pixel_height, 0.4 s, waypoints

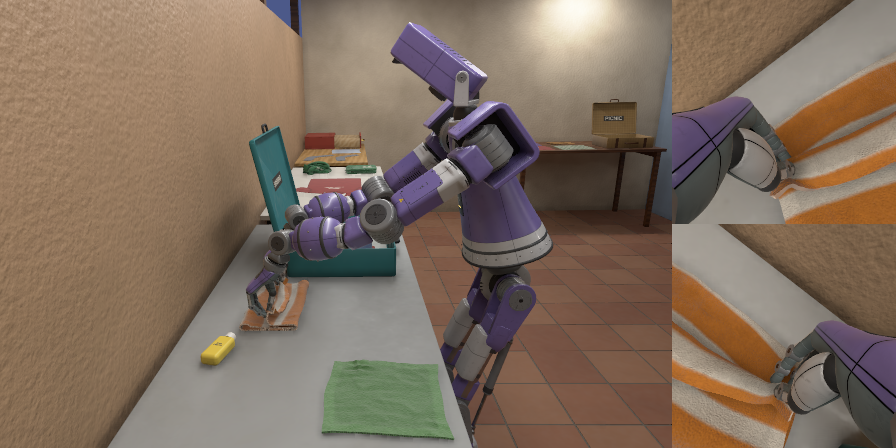R -201 633 1522, 21 98 -1, -98 21 2, 0, tips 16 46 122, 25 58 125, 3 59 125, -13 53 122. L -214 633 1292, 21 98 -1, 98 -21 -2, 0, tips 16 -44 122, 17 -59 125, 3 -55 124, -13 -52 121. Base. Camera 683, -1 28 96, 100 2 0

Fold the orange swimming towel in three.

R280278049501500500500t503526486i494482492m501490496r500500500 L267309048500500501500t503473486i503521491m502507497r500500500 B500500500
